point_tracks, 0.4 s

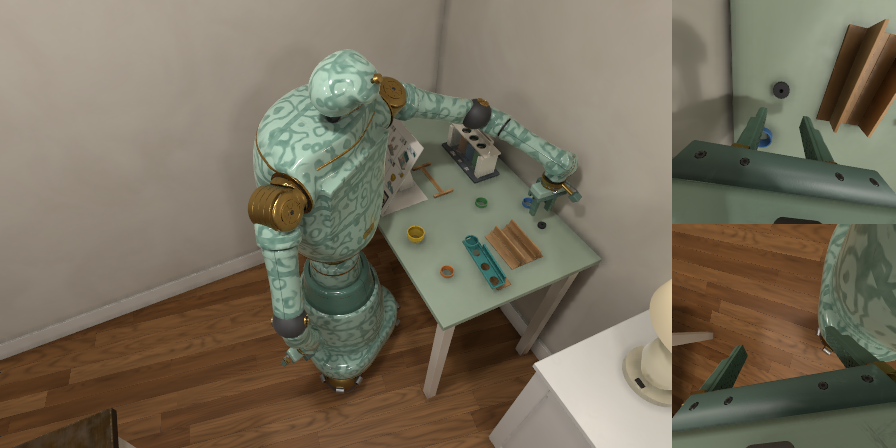R -140 466 1554, -29 46 84, 73 -47 50, 110. L 684 -49 1438, 7 64 77, -94 29 -16, 47. Base. Camera 1956, -8 -64 -77
0: (303.7, 344.6, 1.453)
1: (282.0, 363.1, 1.521)
2: (309.9, 340.9, 1.586)
10: (550.4, 183.0, 1.346)
11: (530.5, 211.3, 1.433)
12: (547.8, 205.6, 1.444)
base: (0.000, 0.000, 0.000)

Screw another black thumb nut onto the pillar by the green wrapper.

0: (303.7, 344.6, 1.453)
1: (282.0, 363.1, 1.521)
2: (309.8, 340.9, 1.587)
10: (552.9, 190.3, 1.360)
11: (534.9, 219.2, 1.443)
12: (549.1, 210.6, 1.461)
